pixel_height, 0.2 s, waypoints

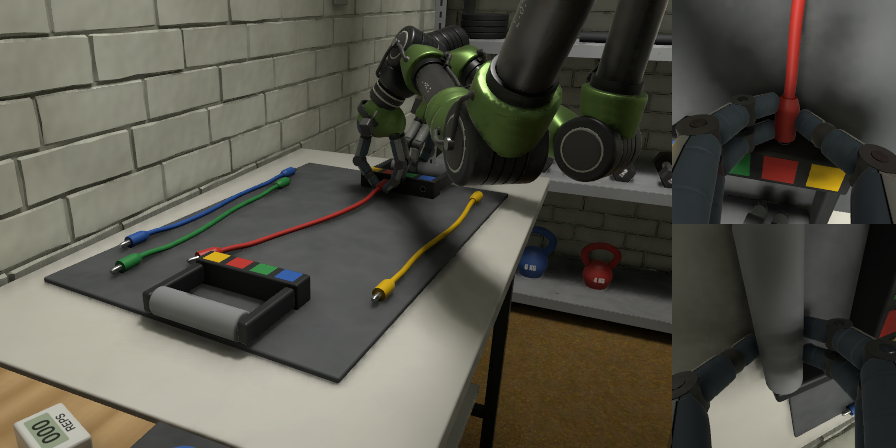R 157 319 1149, -34 91 -24, -46 -38 -80, 27, tips 0 -25 145, 12 19 145, -12 19 145. L 89 318 1035, 7 100 -7, -87 9 48, 9, tips 0 15 144, 12 -11 147, -12 -11 146. Base. Camera 349, 0 36 93, 100 -1 0

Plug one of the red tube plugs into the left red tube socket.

R409168029499500500485t500541477i500473488m500473488 L386179032502500500491t500463475i500531481m500531482 B500500500
